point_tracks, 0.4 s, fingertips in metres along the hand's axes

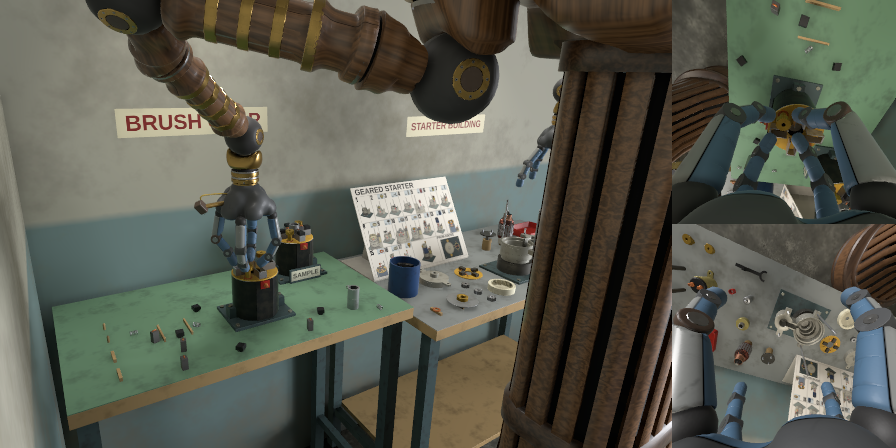R 692 -135 1500, -3 95 31, -99 2 -16, 195, tips 0 -110 179, 109 0 179, 0 109 179, -109 0 179. L -204 81 1075, -3 95 31, -100 -4 1, 40, tips 0 30 179, 30 0 179, 0 -30 179, -30 0 179. Base. Camera 1373, 3 -95 -31
0: (557.2, 143.4, 1.463)
1: (580.8, 180.6, 1.517)
2: (519.7, 181.2, 1.482)
3 thumb: (0.000, -0.110, 0.179)
4 index: (0.109, 0.000, 0.179)
5 middle: (0.000, 0.109, 0.179)
6 ring: (-0.109, 0.000, 0.179)
10: (245.1, 208.1, 1.037)
11: (233.5, 257.6, 1.075)
12: (259.5, 258.6, 1.075)
13 thumb: (0.000, 0.030, 0.179)
14 index: (0.030, 0.000, 0.179)
15 middle: (0.000, -0.030, 0.179)
16 ring: (-0.030, 0.000, 0.179)
base: (0.000, 0.000, 0.000)

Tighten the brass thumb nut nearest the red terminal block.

0: (557.3, 143.4, 1.463)
1: (580.9, 180.7, 1.517)
2: (519.8, 181.2, 1.482)
10: (245.2, 212.4, 1.041)
11: (233.3, 262.5, 1.074)
12: (259.7, 262.0, 1.082)
16 ring: (-0.031, 0.000, 0.179)
